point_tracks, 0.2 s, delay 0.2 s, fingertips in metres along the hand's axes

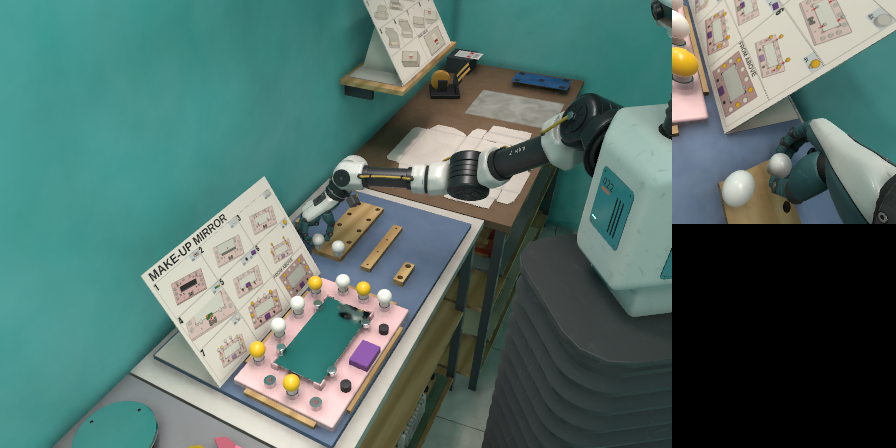R -50 40 1559, 4 80 60, -98 13 -11, 31, tips 15 23 124, 24 69 125, 6 69 125, -10 40 66, -22 39 59. Base. Camera 1024, -3 -80 -60
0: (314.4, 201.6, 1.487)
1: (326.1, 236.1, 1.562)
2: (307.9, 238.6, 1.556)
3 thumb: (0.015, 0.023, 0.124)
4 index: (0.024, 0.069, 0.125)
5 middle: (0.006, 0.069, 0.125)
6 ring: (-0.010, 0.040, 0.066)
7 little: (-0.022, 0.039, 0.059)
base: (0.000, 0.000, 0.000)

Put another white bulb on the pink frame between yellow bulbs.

0: (316.0, 192.7, 1.463)
1: (324.7, 228.6, 1.537)
2: (312.5, 230.4, 1.533)
3 thumb: (0.016, 0.040, 0.120)
4 index: (0.023, 0.063, 0.123)
5 middle: (0.006, 0.061, 0.123)
6 ring: (-0.010, 0.040, 0.061)
7 little: (-0.021, 0.040, 0.056)
